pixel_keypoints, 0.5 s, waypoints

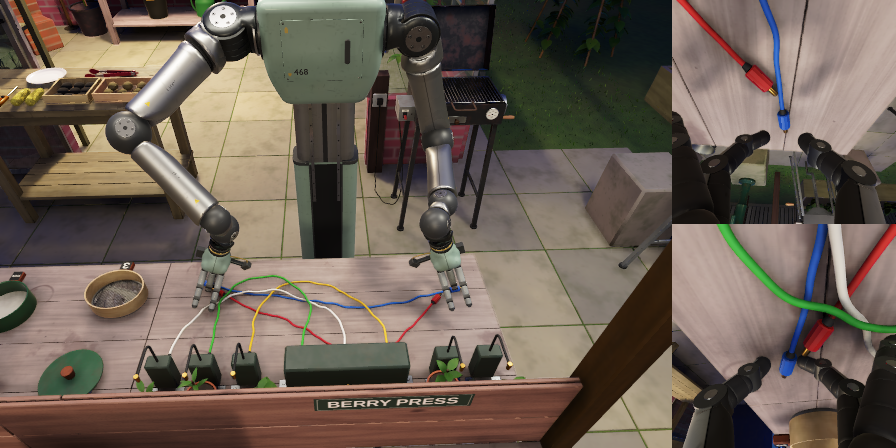R -369 167 1303, -33 67 66, -4 69 -72, 28, tips 0 -24 145, 23 100 131, 0 22 146, -23 100 131. L 329 153 1250, 35 66 66, -5 -69 72, 30, tips 0 25 145, 23 -102 130, 0 -23 147, -23 -103 129. Base. Camera 1037, -1 -73 -69

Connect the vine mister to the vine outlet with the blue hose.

R382547499378573502373595497t500500500i500503497m500500500r500503497 L607552515613578516618602512t500500500i500500501m500500500r500500500 B500500500
